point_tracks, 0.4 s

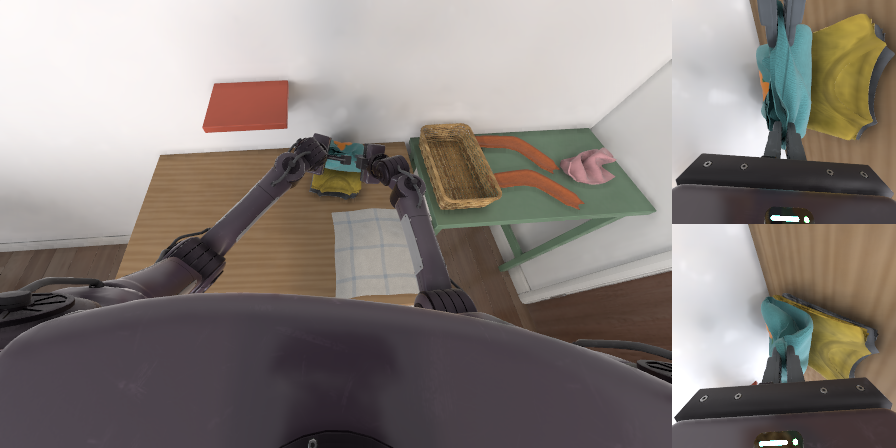R 76 -216 791, -33 -37 87, -9 93 36, 7. L -40 -232 793, 12 -28 95, -25 92 30, 7. Base. Camera 728, 0 -47 -89
0: (375.1, 164.2, 0.687)
1: (358.3, 154.4, 0.786)
2: (357.3, 162.6, 0.796)
10: (316.3, 153.7, 0.679)
11: (322.3, 157.7, 0.797)
12: (324.1, 149.7, 0.789)
base: (0.000, 0.000, 0.000)

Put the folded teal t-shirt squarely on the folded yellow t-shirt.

0: (372.8, 171.0, 0.690)
1: (357.5, 160.9, 0.791)
2: (356.5, 168.6, 0.800)
10: (313.7, 161.0, 0.684)
11: (321.4, 164.3, 0.802)
12: (323.3, 156.4, 0.794)
